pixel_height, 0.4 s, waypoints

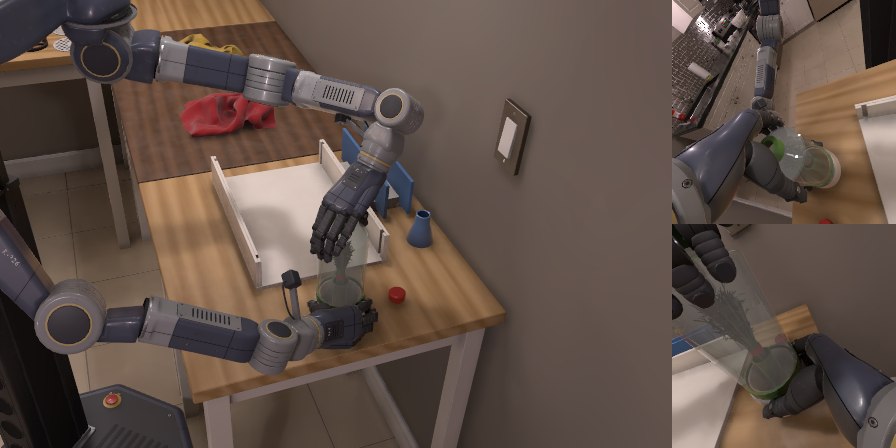R 41 900 930, -2 49 87, 100 0 2, 91, tips 15 -4 125, 21 103 125, 4 101 126, -12 98 122, -27 96 107. L 37 745 947, 0 100 -1, 69 1 72, 96, tips 15 12 123, 21 -106 123, 4 -106 125, -13 -107 122, -28 -105 102. Base. Camera 939, 2 61 80, 100 -4 0

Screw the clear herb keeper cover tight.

R338304039500500500485t501553494i500479504m500478500r501491501l499501500 L338236193501408500500t500500500i500500500m500500500r500500500l500500500 B500500500
